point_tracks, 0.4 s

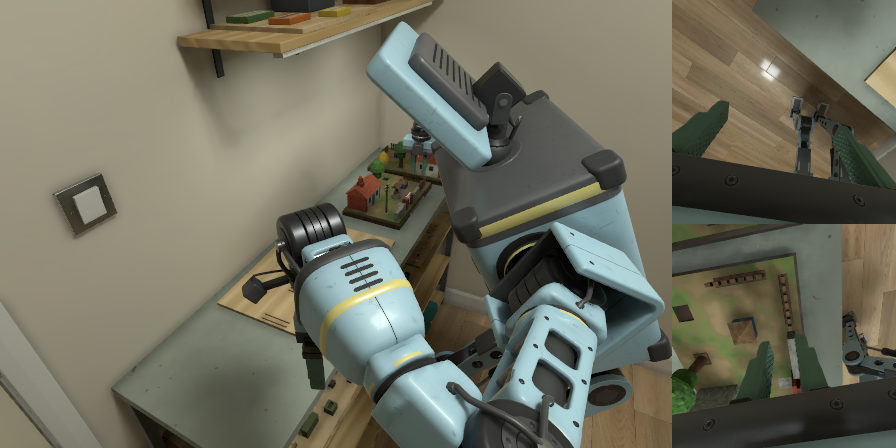R 286 -184 1397, 4 83 56, 90 21 -38, 24. L -20 187 615, 5 83 55, 9 -56 83, 110. Base. Camera 741, -4 -83 -56
0: (420.3, 137.2, 1.329)
1: (411.3, 169.0, 1.405)
2: (423.8, 171.0, 1.388)
10: (315.7, 287.3, 0.548)
11: (326.2, 314.1, 0.669)
12: (316.2, 383.5, 0.561)
base: (0.000, 0.000, 0.000)

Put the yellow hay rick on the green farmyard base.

0: (404.2, 134.4, 1.251)
1: (393.4, 168.8, 1.324)
2: (411.0, 169.8, 1.313)
10: (315.5, 287.3, 0.548)
11: (326.0, 314.1, 0.669)
12: (316.0, 383.5, 0.561)
